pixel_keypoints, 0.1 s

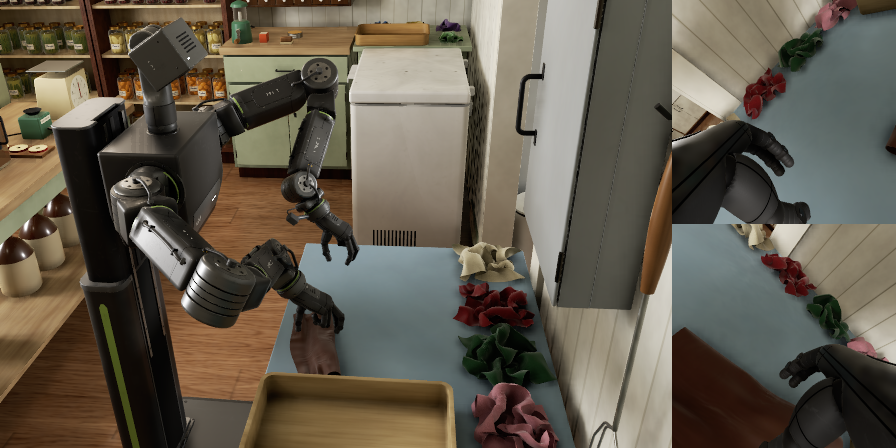R -40 222 1408, -1 88 47, 100 0 1, 70, tips 12 -2 105, 20 81 105, 5 81 105, -8 34 56, -18 34 49. L 7 84 1589, 3 88 47, -96 -11 26, 35, tips 13 -15 104, 20 -63 105, 6 -63 106, -8 -34 55, -18 -33 50. Base. Camera 1675, -3 -88 -47

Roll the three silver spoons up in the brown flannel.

R483583497463654498508653496t500499500i500500500m500500500r500500500l500500499 L500485500490548501513552500t500500500i500500500m500500500r500500499l500500500 B500500500
